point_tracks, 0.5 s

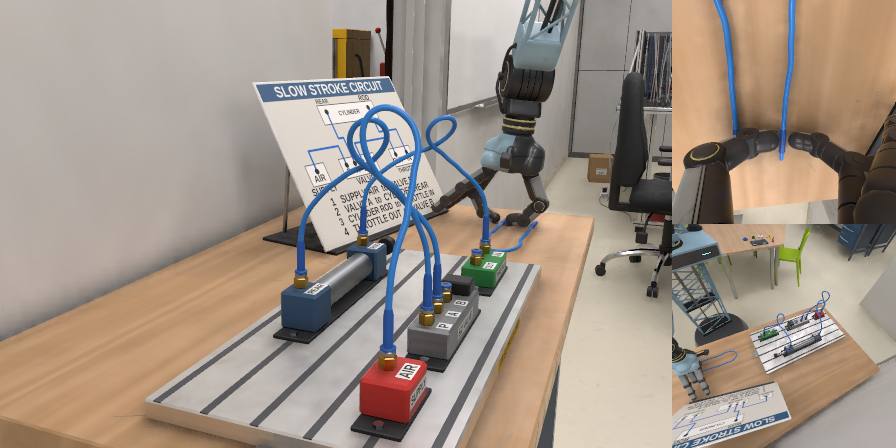R 324 -2 1320, -9 95 28, -89 -20 40, 10, tips 0 -18 157, 30 125 156, 0 15 160, -30 122 160. Base. Camera 319, 0 -97 -24
0: (511.5, 161.4, 1.286)
1: (508.9, 223.3, 1.314)
2: (493.7, 220.2, 1.326)
3: (0.000, -0.018, 0.157)
4: (0.030, 0.125, 0.156)
5: (0.000, 0.015, 0.160)
6: (-0.030, 0.122, 0.160)
base: (0.000, 0.000, 0.000)

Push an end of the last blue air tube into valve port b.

0: (511.2, 162.0, 1.286)
1: (506.0, 223.4, 1.316)
2: (495.9, 221.3, 1.324)
3: (0.000, -0.014, 0.157)
4: (0.030, 0.124, 0.157)
5: (0.000, 0.007, 0.159)
6: (-0.030, 0.125, 0.157)
